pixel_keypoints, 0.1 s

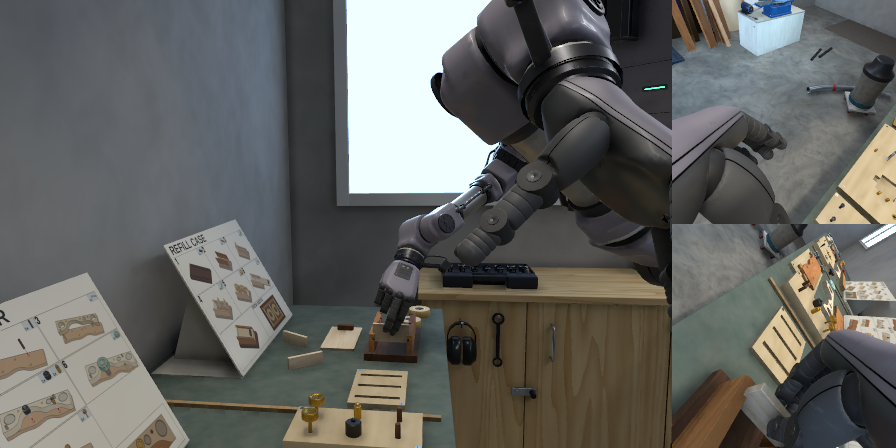R 118 219 1179, -34 93 16, -16 11 -98, 2, tips 15 38 124, 21 55 125, 5 55 125, -12 42 56, -28 40 51. L 128 32 297, -52 82 -24, -76 -31 57, 96, tips 15 12 123, 26 -105 124, 5 -106 125, -16 -106 122, -40 -102 103. Base. Camera 439, -2 -99 -13

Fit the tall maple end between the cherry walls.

R575578500554654498554657503t505530486i499483492m500485492r500500500l500500500 L820334500 B500500500
